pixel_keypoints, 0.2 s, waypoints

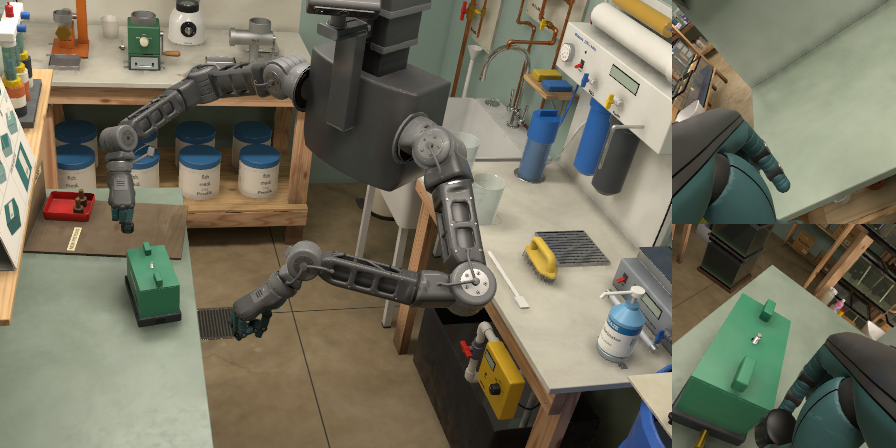R -545 2 2043, -12 82 55, 23 56 -79, 16, tips 15 25 124, 15 66 125, 7 45 63, -10 42 56. L -191 241 1715, -12 83 54, 92 -10 37, 16, tips 15 -25 124, 16 -68 125, 6 -43 74, -10 -40 66. Base. Camera 1342, 12 -83 -54

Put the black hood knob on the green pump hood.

R296449492295504488298511495t501517495i503483495m500500501r500500501 L416598500422660500404664499t500500500i500500500m500500500r500500500 B500500500
